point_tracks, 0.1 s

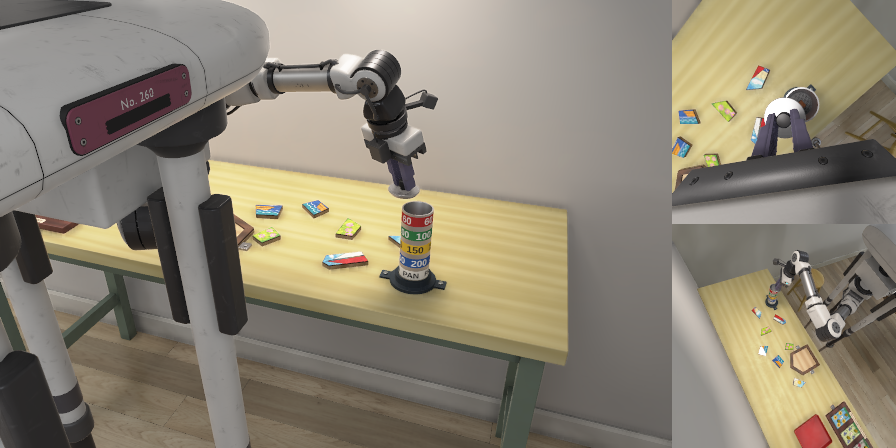R 128 -81 1045, 28 71 65, 62 38 -68, 19. Base. Camera 663, -1 -87 -49
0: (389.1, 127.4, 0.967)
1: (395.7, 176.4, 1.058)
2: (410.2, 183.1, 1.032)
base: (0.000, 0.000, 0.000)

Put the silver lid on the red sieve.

0: (389.9, 133.8, 0.942)
1: (398.7, 184.3, 1.030)
2: (409.8, 189.7, 1.010)
